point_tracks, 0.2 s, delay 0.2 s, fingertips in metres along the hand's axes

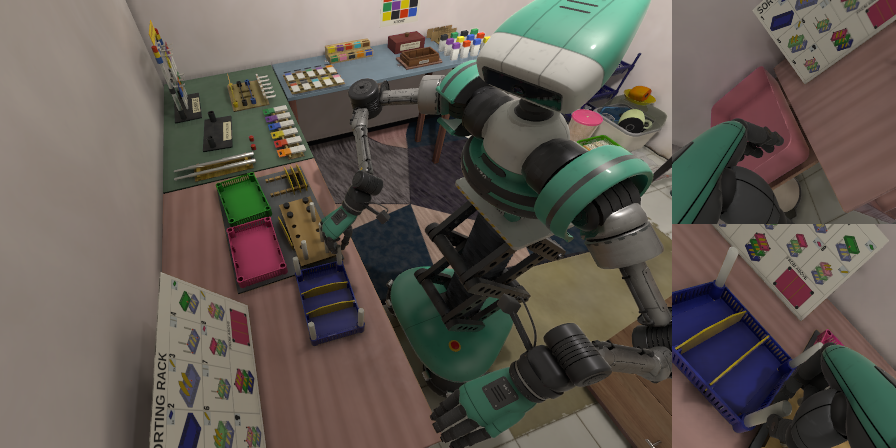R 6 72 993, 3 65 76, -86 40 -31, 4, tips 15 33 124, 17 58 126, 7 46 62, -10 43 56, -22 41 51. L 230 321 598, 4 65 76, 94 -28 19, 96, tips 15 12 123, 21 -106 124, 4 -106 125, -13 -107 122, -28 -104 102. Base. Camera 907, -4 -65 -76
0: (335.9, 220.6, 0.902)
1: (340.6, 245.9, 0.996)
2: (333.6, 249.3, 0.989)
3 thumb: (0.015, 0.033, 0.124)
4 index: (0.017, 0.058, 0.126)
5 middle: (0.007, 0.046, 0.062)
6 ring: (-0.010, 0.043, 0.056)
7 little: (-0.022, 0.041, 0.051)
10: (485.7, 386.4, 0.506)
11: (493.4, 393.0, 0.609)
12: (436.4, 418.5, 0.587)
13 thumb: (0.015, 0.012, 0.123)
14 index: (0.021, -0.106, 0.124)
15 middle: (0.004, -0.106, 0.125)
16 ring: (-0.013, -0.107, 0.122)
17 little: (-0.028, -0.104, 0.102)
base: (0.000, 0.000, 0.000)

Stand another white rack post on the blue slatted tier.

0: (335.8, 220.4, 0.901)
1: (340.8, 245.5, 0.996)
2: (333.2, 249.2, 0.988)
3 thumb: (0.015, 0.032, 0.124)
4 index: (0.016, 0.060, 0.126)
5 middle: (0.007, 0.045, 0.063)
6 ring: (-0.011, 0.044, 0.055)
7 little: (-0.021, 0.041, 0.051)
